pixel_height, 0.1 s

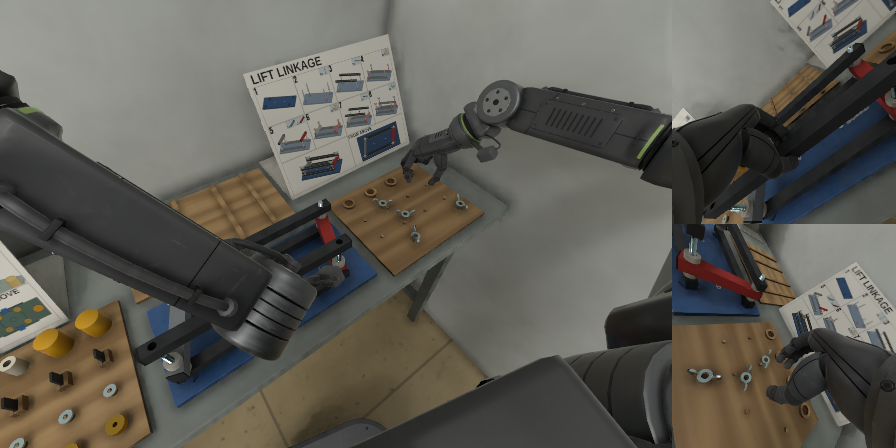R 182 419 480, 0 100 0, -94 0 35, 33, tips 13 17 105, 20 62 105, 5 62 105, -8 34 55, -18 33 50. L -118 405 211, -6 99 9, 58 11 -81, 15, tips 13 -24 104, 20 -52 105, 5 -52 105, -8 -35 47, -18 -35 43. Base. Head -20 50. Camera 541, 0 77 64, 100 0 0

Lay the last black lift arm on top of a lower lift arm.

R420177122500500500499t499500500i500500500m500500500r500500500l500500499 L259289130502499502485t501485495i499508498m499507497r500500500l500501501
